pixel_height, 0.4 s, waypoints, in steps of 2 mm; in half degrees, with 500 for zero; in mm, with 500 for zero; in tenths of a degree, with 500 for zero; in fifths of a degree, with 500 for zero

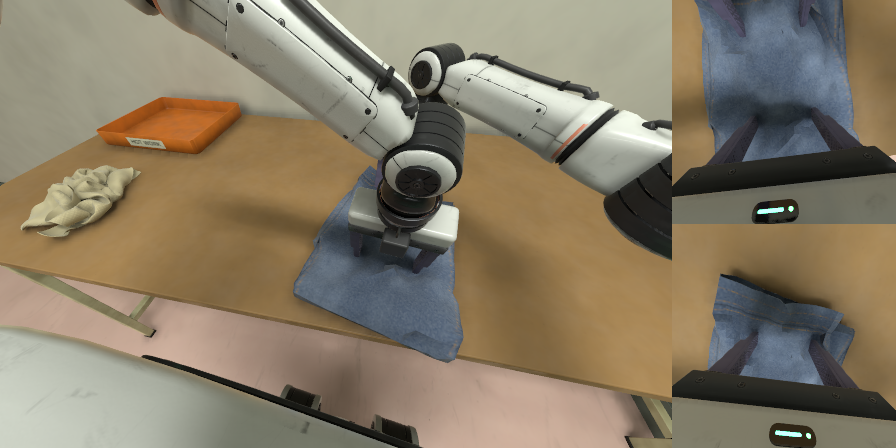R 151 353 393, 1 100 0, 94 -1 -33, 95. L 95 353 235, 8 97 23, 95 0 -32, 100. Base. Head 15 48. Camera 1184, 0 74 67, 100 0 0

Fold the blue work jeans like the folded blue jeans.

R391199414500483501499 L389258415500485500501 B500500500 E499500
